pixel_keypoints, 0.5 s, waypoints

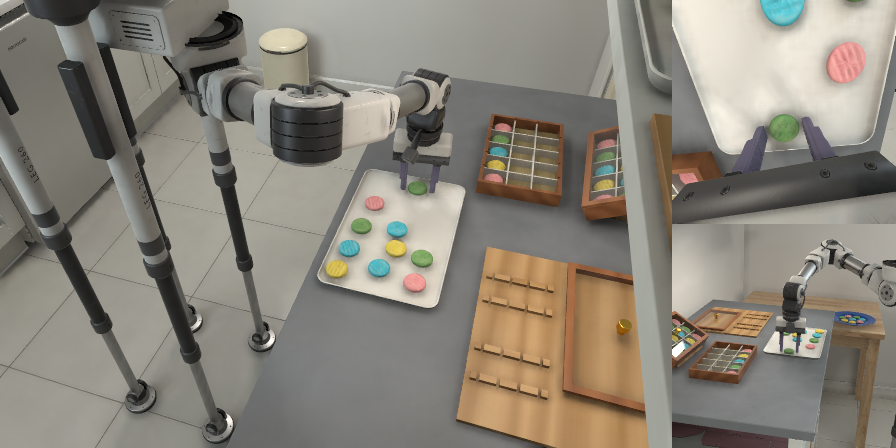R 172 -83 1145, 2 72 69, -98 -12 15, 49. Base. Camera 758, -2 -72 -69

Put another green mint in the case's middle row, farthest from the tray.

R586369500594442501567438499 B499500500
